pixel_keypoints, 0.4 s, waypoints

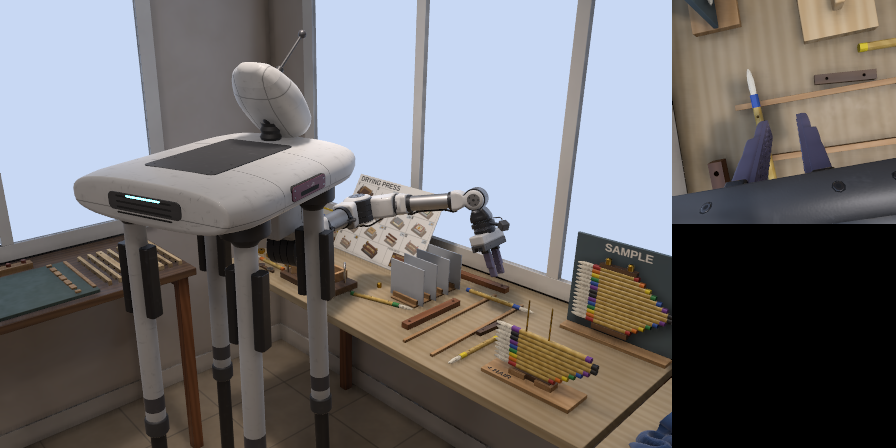R 476 140 1849, 29 96 3, -72 23 -65, 26. Base. Camera 1665, -1 -94 -33

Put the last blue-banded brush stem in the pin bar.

R643533544658584546650592546
